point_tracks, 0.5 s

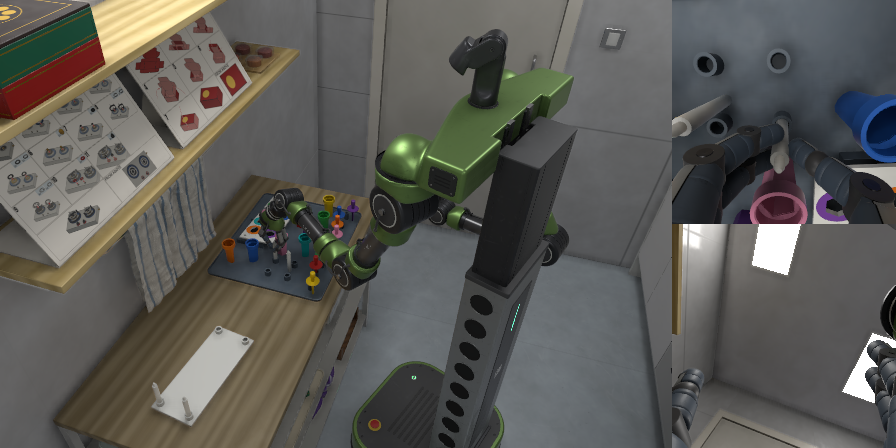R 258 -247 1716, -14 -84 -52, 76 25 -60, 126, tips 0 -75 146, 12 74 147, -12 74 147. L -216 76 1922, -1 78 63, -90 -29 34, 4, tips 0 11 145, 12 -9 147, -12 -11 146. Base. Camera 2122, 1 -78 -63
0: (420.1, 177.7, 1.779)
1: (398.5, 139.9, 1.760)
2: (438.4, 147.4, 1.672)
3: (0.000, -0.075, 0.146)
4: (0.012, 0.074, 0.147)
5: (-0.012, 0.074, 0.147)
10: (270.8, 217.9, 1.846)
11: (270.0, 243.9, 1.926)
12: (275.9, 245.9, 1.918)
13: (0.000, 0.011, 0.145)
14: (0.012, -0.009, 0.147)
15: (-0.012, -0.011, 0.146)
base: (0.000, 0.000, 0.000)

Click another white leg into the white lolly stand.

0: (420.2, 177.6, 1.779)
1: (398.5, 139.9, 1.760)
2: (438.4, 147.4, 1.672)
10: (267.3, 207.7, 1.786)
11: (267.0, 235.2, 1.864)
12: (272.3, 236.7, 1.858)
13: (0.000, 0.009, 0.145)
14: (0.012, -0.006, 0.146)
15: (-0.012, -0.009, 0.146)
